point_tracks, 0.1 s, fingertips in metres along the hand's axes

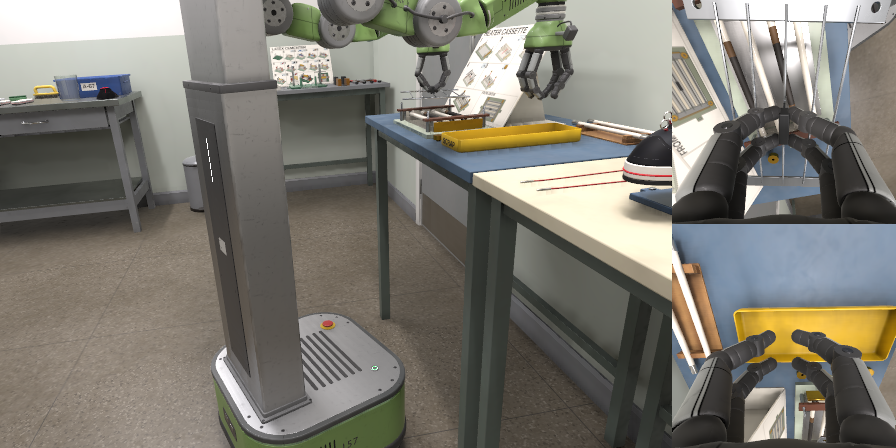R 468 -297 1068, 6 93 35, -98 11 -14, 17, tips 18 -16 146, 18 16 146, -18 17 146, -18 -17 147. L 283 -402 1390, 6 94 35, -99 1 12, 5, tips 18 10 146, 18 -11 146, -18 -10 146, -18 11 146. Base. Camera 1055, -6 -94 -35
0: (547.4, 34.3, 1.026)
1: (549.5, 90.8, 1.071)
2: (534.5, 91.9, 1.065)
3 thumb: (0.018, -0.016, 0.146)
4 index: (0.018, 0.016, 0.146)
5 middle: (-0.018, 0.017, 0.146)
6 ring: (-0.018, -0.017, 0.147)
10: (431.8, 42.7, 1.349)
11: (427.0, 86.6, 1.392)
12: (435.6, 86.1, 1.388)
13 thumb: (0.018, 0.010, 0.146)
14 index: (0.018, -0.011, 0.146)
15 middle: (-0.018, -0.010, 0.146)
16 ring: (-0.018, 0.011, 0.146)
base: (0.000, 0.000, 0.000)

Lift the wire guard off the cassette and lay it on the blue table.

0: (547.2, 34.2, 1.026)
1: (549.3, 90.7, 1.071)
2: (534.3, 91.9, 1.066)
4 index: (0.018, 0.017, 0.146)
6 ring: (-0.018, -0.017, 0.146)
10: (424.3, 42.7, 1.399)
11: (420.9, 84.9, 1.445)
12: (427.4, 84.7, 1.437)
13 thumb: (0.018, -0.020, 0.126)
14 index: (0.018, 0.031, 0.116)
15 middle: (-0.018, 0.032, 0.115)
16 ring: (-0.018, -0.032, 0.115)
